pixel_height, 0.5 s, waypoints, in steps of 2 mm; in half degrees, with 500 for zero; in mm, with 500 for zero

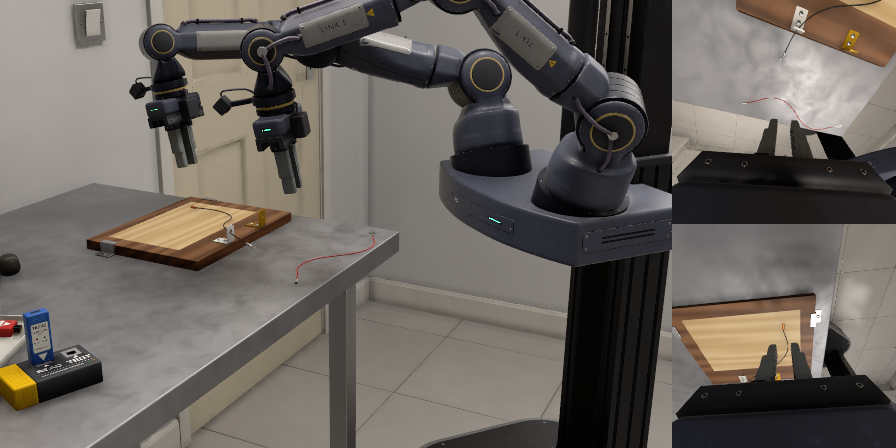R -289 407 1642, 19 98 -10, 47 0 88, 20. L -74 385 1385, 18 98 2, 27 -7 96, 18. Camera 1372, 0 31 95, 100 1 0

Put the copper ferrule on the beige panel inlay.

R185154487500500500500 L291183494500500500500
